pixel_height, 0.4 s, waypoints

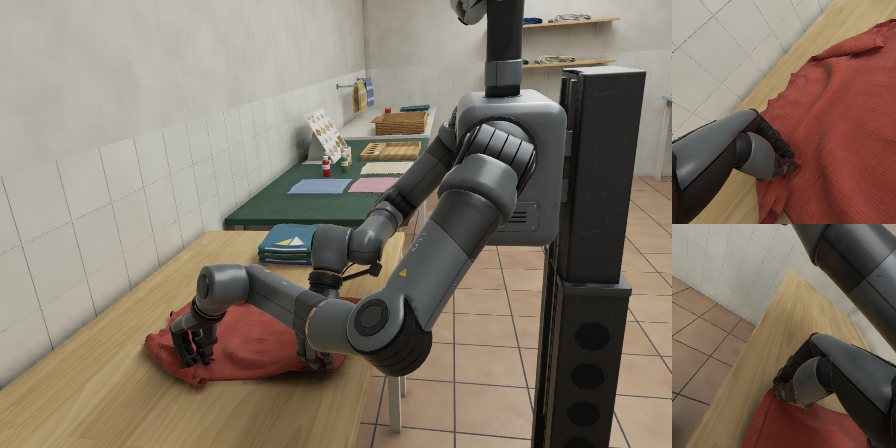R -56 541 783, 0 100 -1, -38 -1 -93, 0, tips 14 38 124, 24 49 125, 6 52 125, -13 48 121. L -312 564 860, -2 100 1, 84 2 -54, 0, tips 16 -39 124, 24 -52 125, 6 -51 126, -13 -48 121. Base. Camera 586, -2 33 94, 100 7 0

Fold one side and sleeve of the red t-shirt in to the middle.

R325361045t507538480i498478488m500489494r500500500 L201352030501500501500t506462480i498522489m500513493r500500500 B500500500
